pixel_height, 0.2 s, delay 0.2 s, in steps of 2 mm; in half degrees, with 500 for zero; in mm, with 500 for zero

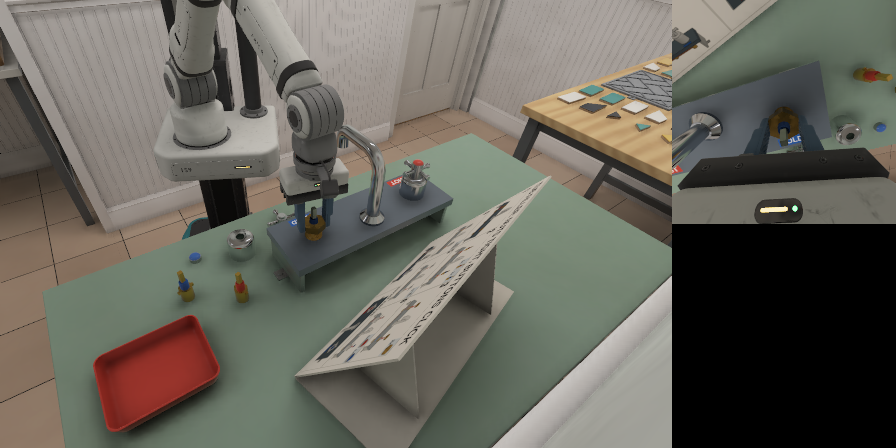R -18 485 523, 0 100 0, -93 0 -38, 39. Camera 1414, 3 68 73, 100 -5 0

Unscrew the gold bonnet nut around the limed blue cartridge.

R313221464500500500514
